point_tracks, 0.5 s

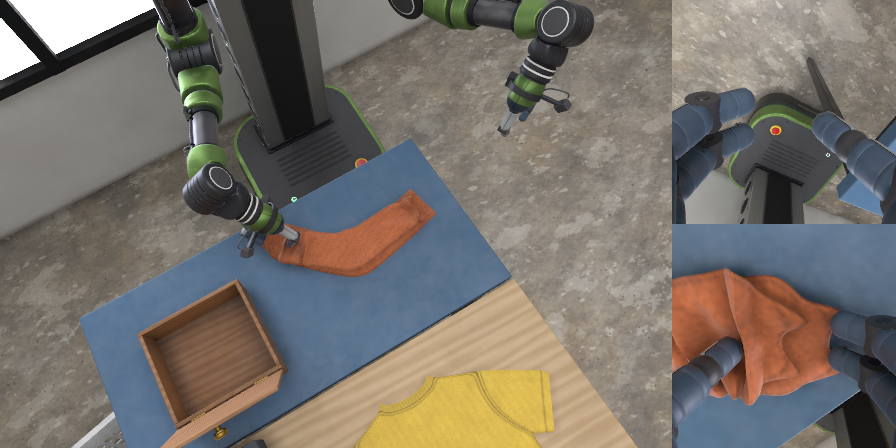R -133 34 1139, 14 38 91, -96 -19 23, 51, tips 0 -34 146, 12 35 146, -12 34 146. L 374 -217 1099, 7 36 93, -61 75 -24, 34, tips 0 26 146, 12 -25 146, -12 -25 146. Base. Camera 1882, -7 -36 -93
0: (259.6, 217.2, 1.029)
1: (289.8, 241.6, 1.131)
2: (259.8, 235.4, 1.147)
3: (0.000, -0.034, 0.146)
4: (0.012, 0.035, 0.146)
5: (-0.012, 0.034, 0.146)
10: (527.0, 86.7, 0.987)
11: (504.8, 129.9, 1.092)
12: (518.2, 112.0, 1.105)
13: (0.000, 0.026, 0.146)
14: (0.012, -0.025, 0.146)
15: (-0.012, -0.025, 0.146)
base: (0.000, 0.000, 0.000)

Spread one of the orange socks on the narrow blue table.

0: (264.0, 218.3, 1.030)
1: (290.2, 241.7, 1.133)
2: (267.8, 237.1, 1.145)
3: (0.000, -0.024, 0.146)
4: (0.012, 0.027, 0.146)
5: (-0.012, 0.025, 0.146)
10: (527.0, 86.7, 0.987)
11: (504.7, 130.0, 1.092)
12: (518.3, 111.9, 1.105)
